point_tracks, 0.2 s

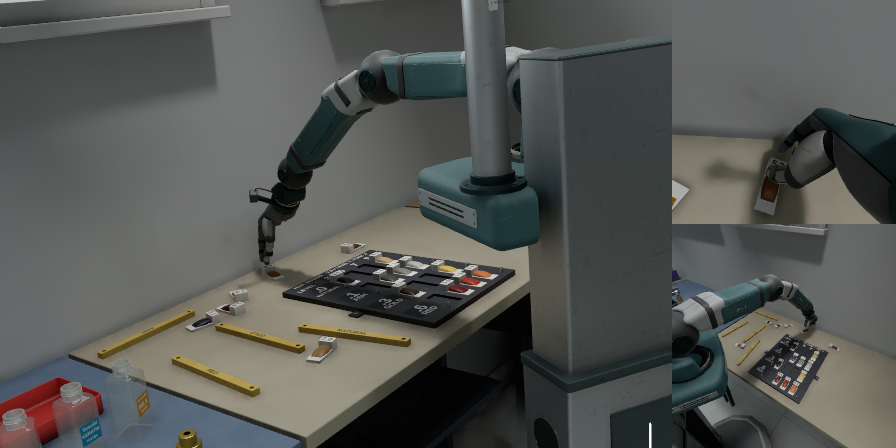R -165 77 1835, -13 99 8, -31 -11 94, 13, tips 16 27 125, 15 67 126, 6 44 74. Base. Camera 582, -11 -96 -26
0: (270.2, 204.9, 1.826)
1: (265.6, 257.2, 1.819)
2: (262.3, 255.0, 1.851)
3: (0.016, 0.027, 0.125)
4: (0.015, 0.067, 0.126)
5: (0.006, 0.044, 0.074)
base: (0.000, 0.000, 0.000)

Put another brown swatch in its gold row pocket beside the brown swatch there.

0: (270.5, 208.5, 1.828)
1: (266.0, 260.8, 1.822)
2: (262.8, 258.7, 1.852)
3: (0.016, 0.030, 0.125)
4: (0.015, 0.064, 0.126)
5: (0.006, 0.044, 0.075)
